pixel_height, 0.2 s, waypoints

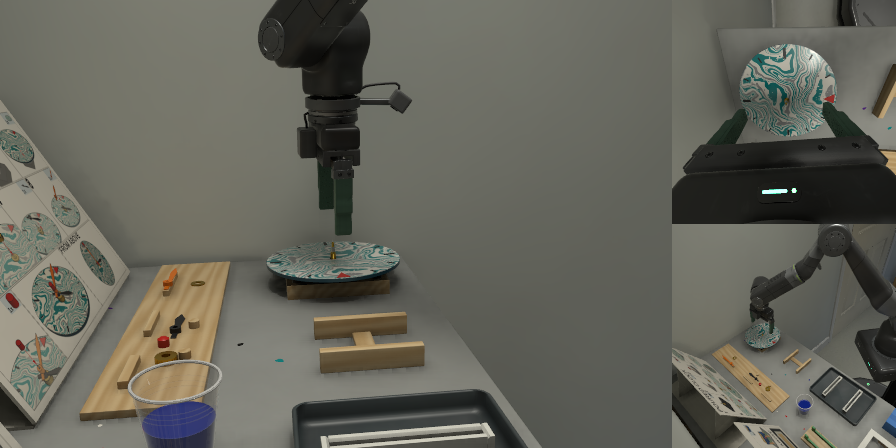R -8 179 837, -2 100 7, 19 7 -98, 110. Camera 275, -1 23 97, 100 3 0

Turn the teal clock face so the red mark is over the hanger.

R332234065492505498500
